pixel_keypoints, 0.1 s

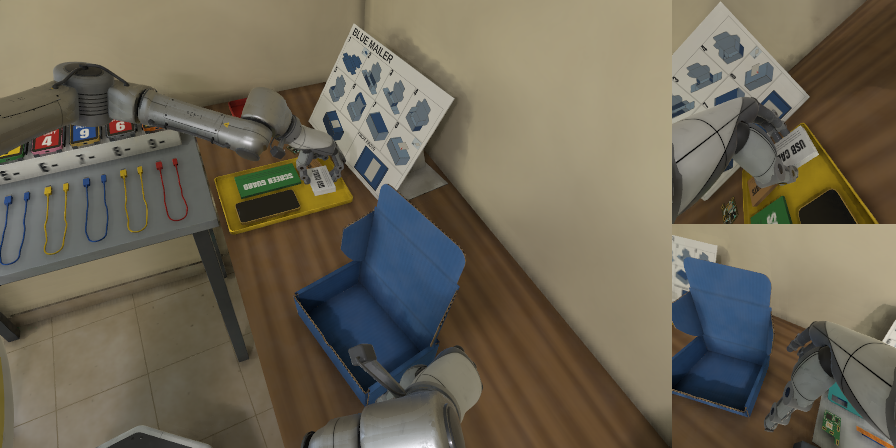R 112 211 628, -22 35 91, 86 -36 35, 74, tips 9 -10 133, 16 112 134, 7 47 80, -11 44 71. L -37 -113 1088, 1 65 76, -96 23 -18, 47, tips 13 -19 134, 25 -82 135, 7 -82 135, -11 -47 60. Base. Camera 795, -1 -68 -74

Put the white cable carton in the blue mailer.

R619718500t500500500i500499500m500500500r500500499 L476375458468440461488432461t500482497i499509498m499509498r500500500 B500500500
